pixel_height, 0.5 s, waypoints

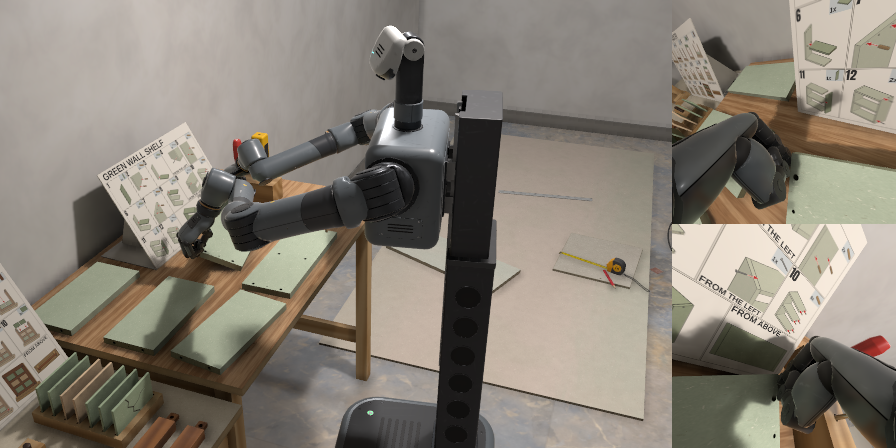R -327 1037 2074, 5 99 16, -64 -9 76, 0, tips 24 44 81, 24 48 124, 6 44 75, -13 40 67. L -390 1037 1720, 13 97 19, 84 -21 50, 0, tips 23 -44 81, 24 -49 124, 6 -44 75, -13 -40 67. Base. Camera 1092, -1 48 88, 100 1 0

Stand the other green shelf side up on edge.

R227186083503499520500t500501500i499493497m500500501r500500500 L189242084503501513500t500500500i499511495m500500500r500500500 B500500500
